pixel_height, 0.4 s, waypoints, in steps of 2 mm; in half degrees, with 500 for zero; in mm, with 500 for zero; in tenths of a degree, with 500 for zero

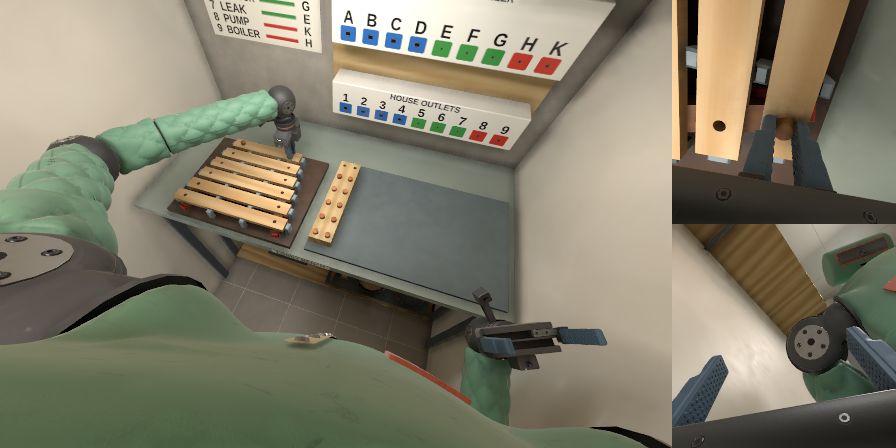R 303 411 56, -11 -98 -17, -99 12 -8, 110. L -164 704 735, 1 100 -1, 32 0 95, 16. Base. Camera 1631, 0 85 52, 100 0 0

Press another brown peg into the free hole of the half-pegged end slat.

R549341610 L290152463501500500516 B500500500
